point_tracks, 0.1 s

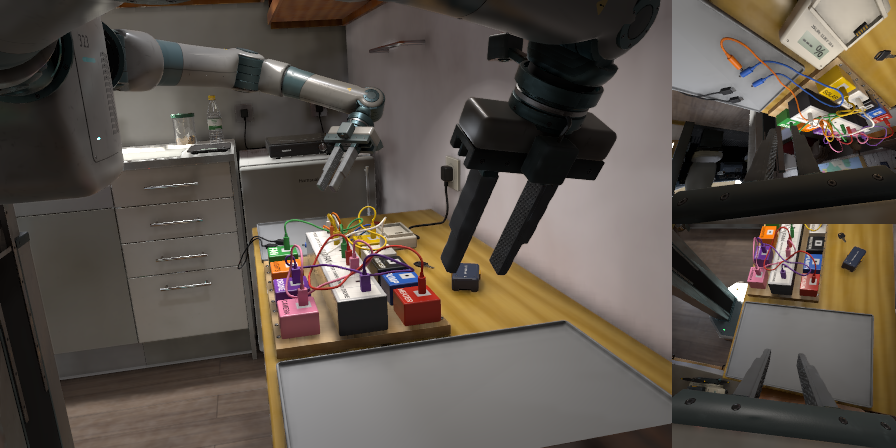R 148 36 550, -19 79 58, 97 6 24, 46. L -18 -93 1240, -41 82 -40, 80 12 -58, 25. Base. Camera 400, -6 -96 -26
0: (521.5, 159.2, 0.480)
1: (446.8, 256.1, 0.542)
2: (503.9, 258.8, 0.558)
10: (347.6, 145.1, 1.288)
11: (335.1, 184.6, 1.227)
12: (319.9, 183.2, 1.253)
base: (0.000, 0.000, 0.000)

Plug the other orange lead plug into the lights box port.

0: (521.1, 158.9, 0.480)
1: (446.5, 255.9, 0.542)
2: (503.7, 258.6, 0.558)
10: (335.0, 153.1, 1.356)
11: (327.6, 191.6, 1.293)
12: (310.9, 190.5, 1.318)
